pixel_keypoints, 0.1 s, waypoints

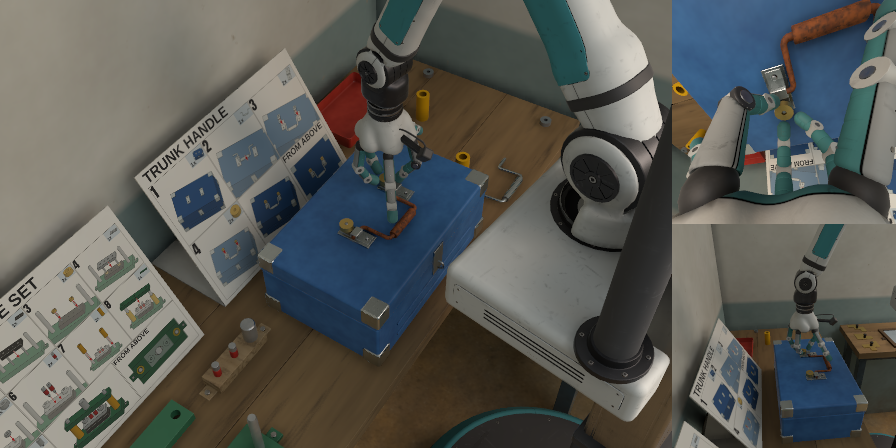R 90 -90 1442, 6 66 75, -96 -16 21, 27, tips 0 -22 146, 111 -36 131, 13 17 146, -13 17 146, -112 -36 130. Base. Camera 1213, -5 -66 -75

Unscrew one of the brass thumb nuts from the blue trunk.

R548350500556433496541416504t500501500i500500500m500499500r500500500l499499499 B500500500
